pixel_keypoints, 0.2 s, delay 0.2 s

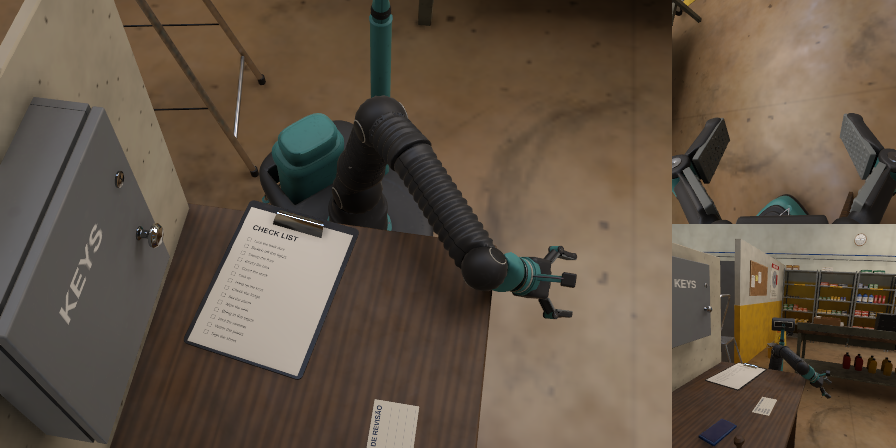R 444 117 1551, 80 17 57, -12 98 -13, 96. Camera 2210, -4 -52 -85

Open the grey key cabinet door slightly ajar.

R693559473
